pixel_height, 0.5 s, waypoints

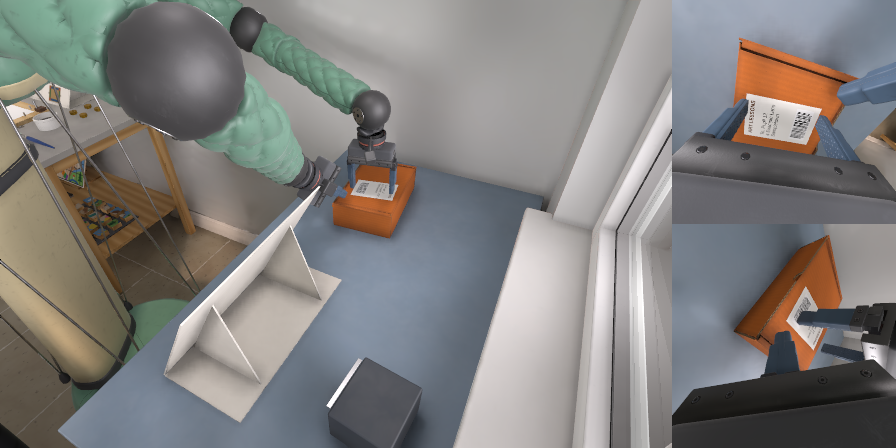R -8 597 839, 55 69 47, 53 -72 45, 0. L 73 593 863, 3 100 -1, -94 3 33, 95. Base. Camera 700, -2 64 77, 100 4 0

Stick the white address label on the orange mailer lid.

R326164184500500500568 L376146205500500500494 B500500500
